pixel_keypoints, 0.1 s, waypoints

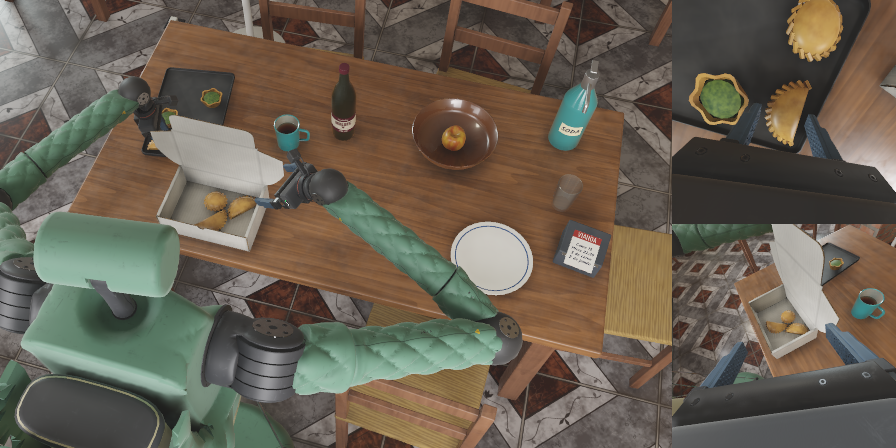R -153 -98 1786, -66 -8 75, 55 -72 41, 110. L -531 -268 2193, 18 49 85, 2 86 -51, 62. Base. Camera 1809, 0 -50 -87

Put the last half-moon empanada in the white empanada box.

R468444500423468500453414500 L313339507327390507330358507 B500500500
